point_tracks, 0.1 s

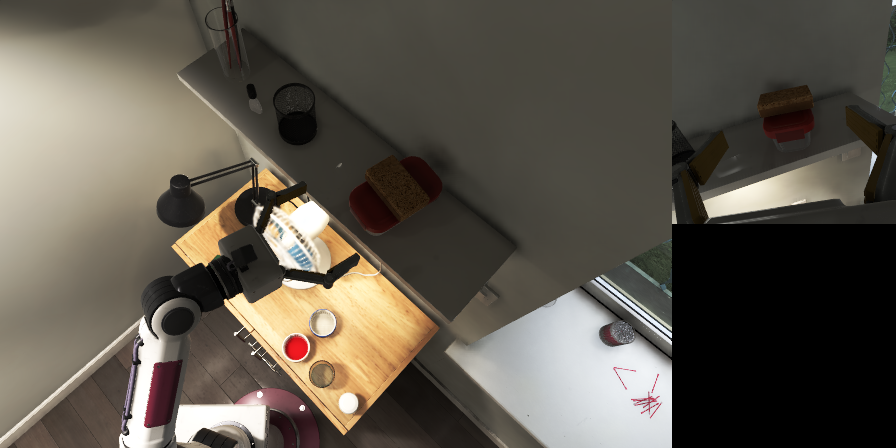R -9 -5 728, 82 -45 36, 56 76 -33, 144. Camera 1489, 0 -40 -92
0: (266.4, 254.1, 0.684)
1: (303.2, 183.9, 0.755)
2: (358.3, 258.8, 0.700)

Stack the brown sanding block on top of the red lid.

done
